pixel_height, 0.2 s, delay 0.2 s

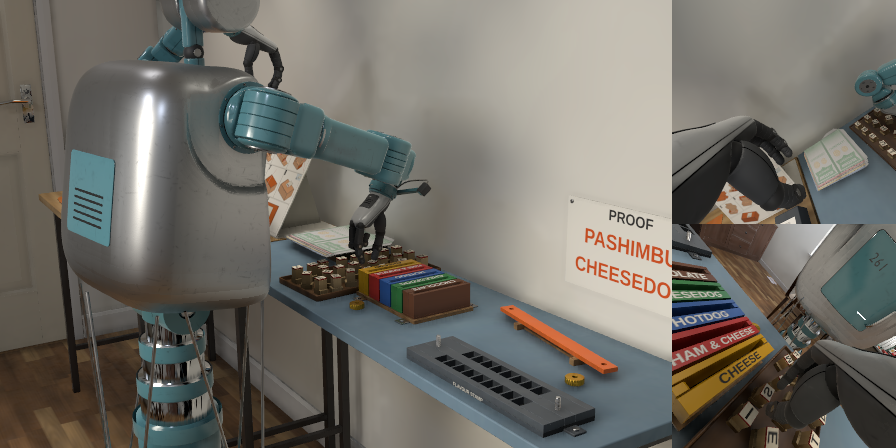R 57 525 1809, 0 100 0, -76 0 -65, 11, tips 15 28 124, 15 65 126, 6 44 75. L -172 160 2001, 0 100 0, -77 0 -64, 39, tips 15 -19 124, 24 -74 125, 6 -74 125. Base. Camera 589, -1 24 97, 100 3 0

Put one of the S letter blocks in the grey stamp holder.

R367256063500500500501t500500500i500501500m500500500 L262083429t500500500i500501500m500500500 B500500500
